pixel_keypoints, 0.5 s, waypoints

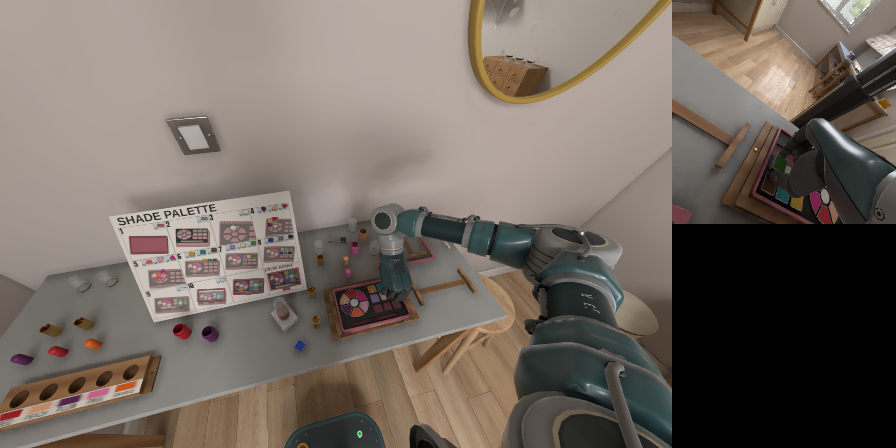R 165 191 633, -1 68 73, 21 71 -67, 10, tips 14 28 124, 15 63 125, 7 44 70, -10 41 62, -22 40 56. Base. Camera 630, 0 -69 -72

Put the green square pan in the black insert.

R567565501554590505559609496t500499500i500501500m500500501r500500500l500500500 B500500500
